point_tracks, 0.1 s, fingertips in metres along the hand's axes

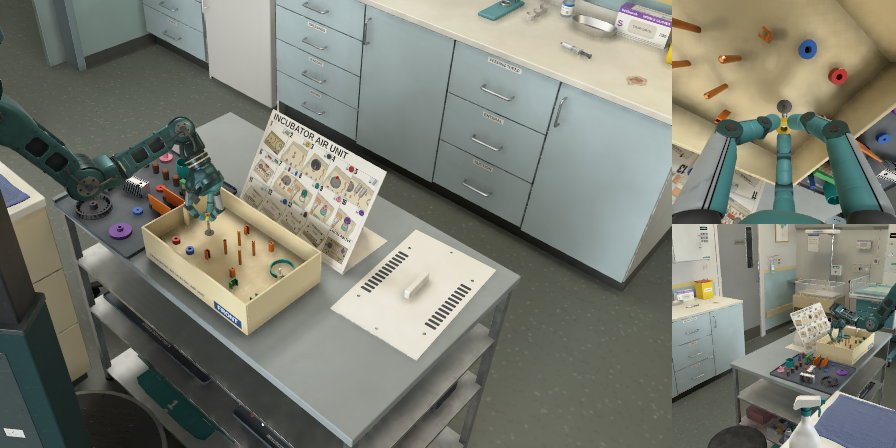R -340 -26 1857, -4 76 64, -80 -41 43, 13, tips 0 -14 151, 12 7 151, -14 8 152. Base. Camera 1308, 4 -76 -65
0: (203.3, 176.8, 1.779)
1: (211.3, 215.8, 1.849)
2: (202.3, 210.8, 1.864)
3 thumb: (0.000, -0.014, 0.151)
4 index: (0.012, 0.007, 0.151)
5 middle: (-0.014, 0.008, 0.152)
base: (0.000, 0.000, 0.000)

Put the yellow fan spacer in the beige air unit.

0: (202.7, 178.9, 1.782)
1: (209.4, 216.6, 1.856)
2: (203.9, 213.6, 1.865)
3 thumb: (0.000, 0.000, 0.145)
4 index: (-0.006, -0.001, 0.140)
5 middle: (0.005, -0.003, 0.140)
